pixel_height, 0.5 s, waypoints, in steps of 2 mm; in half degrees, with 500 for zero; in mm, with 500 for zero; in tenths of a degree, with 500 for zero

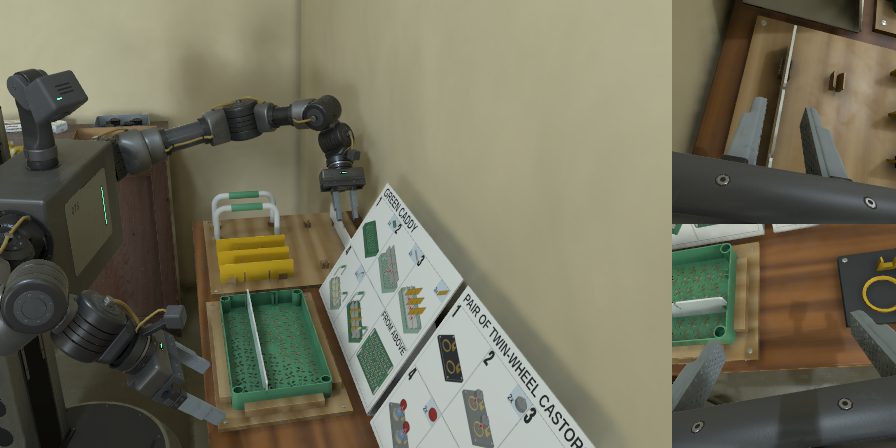R -174 655 774, 67 70 25, 35 0 -94, 110. L 49 703 1503, 15 75 -64, -97 1 -23, 31. Base. Camera 1606, 1 44 90, 100 -3 0

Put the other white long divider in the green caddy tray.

R206388475 L345236421500500500500 B500500500
